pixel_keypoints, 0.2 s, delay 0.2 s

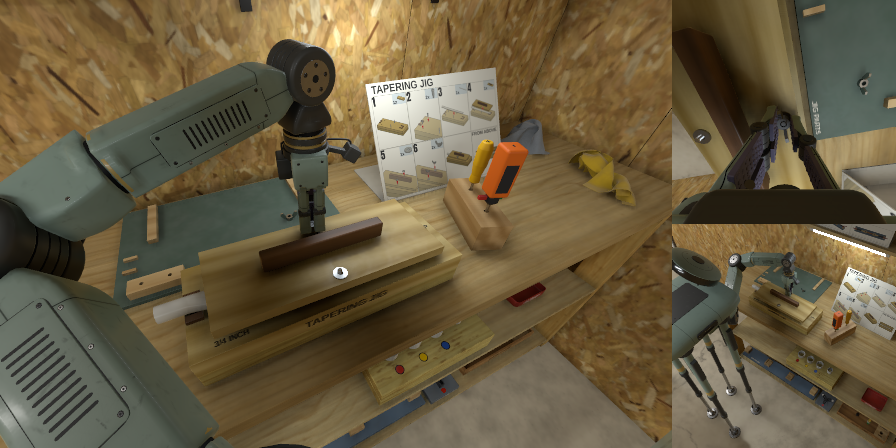R -45 -8 535, 0 76 65, -22 -64 74, 15. Base. Camera 476, 0 -75 -66

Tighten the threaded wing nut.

R470404500477506486472478514 B500500500
